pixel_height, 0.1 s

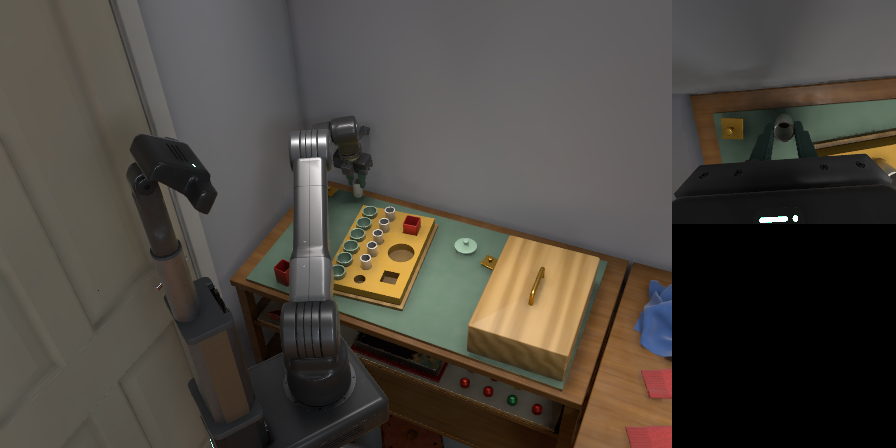R -56 1363 1721, 8 98 16, 88 0 -47, 28. Base. Camera 1445, -6 66 75, 100 9 0

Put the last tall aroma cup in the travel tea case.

R355173125499500500494 B500500500
